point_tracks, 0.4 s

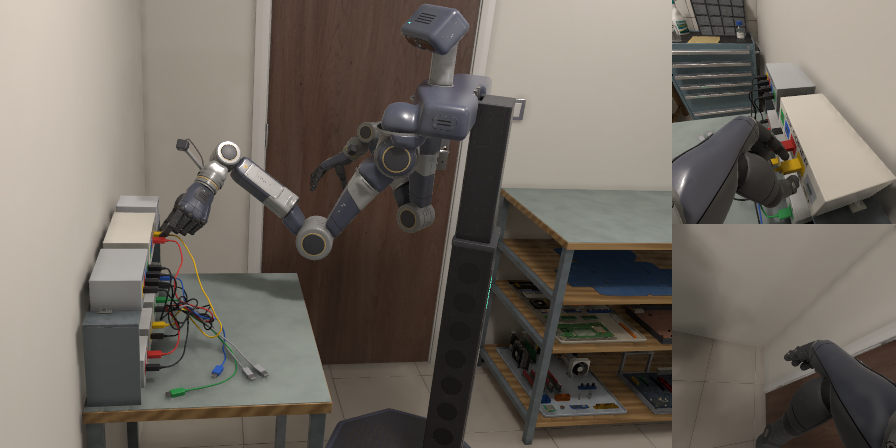R -20 -111 2239, -8 93 36, -95 -18 26, 96, tips 15 -12 123, 21 106 124, 4 106 125, -13 107 122, -28 104 102. L -399 17 1582, -69 72 14, -20 -37 91, 11, tips 16 -27 124, 16 -65 125, 7 -42 67, -10 -41 59, -22 -40 54. Base. Camera 834, 8 -93 -36
0: (331.8, 153.8, 2.196)
1: (345.8, 192.1, 2.224)
2: (312.4, 186.3, 2.254)
3: (0.015, -0.012, 0.123)
4: (0.021, 0.106, 0.124)
5: (0.004, 0.106, 0.125)
6: (-0.013, 0.107, 0.122)
7: (-0.028, 0.104, 0.102)
10: (197.1, 193.0, 1.566)
11: (163.2, 227.8, 1.596)
12: (162.9, 232.9, 1.568)
13: (0.016, -0.027, 0.124)
14: (0.016, -0.065, 0.125)
15: (0.007, -0.042, 0.067)
16: (-0.010, -0.041, 0.059)
17: (-0.022, -0.040, 0.054)
base: (0.000, 0.000, 0.000)

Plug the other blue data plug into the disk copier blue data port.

0: (331.8, 153.8, 2.196)
1: (345.9, 192.1, 2.224)
2: (312.4, 186.2, 2.254)
10: (201.7, 189.2, 1.563)
11: (167.7, 224.0, 1.594)
12: (167.4, 229.3, 1.564)
13: (0.015, -0.027, 0.124)
14: (0.015, -0.067, 0.125)
15: (0.007, -0.043, 0.071)
16: (-0.010, -0.040, 0.065)
17: (-0.022, -0.040, 0.058)
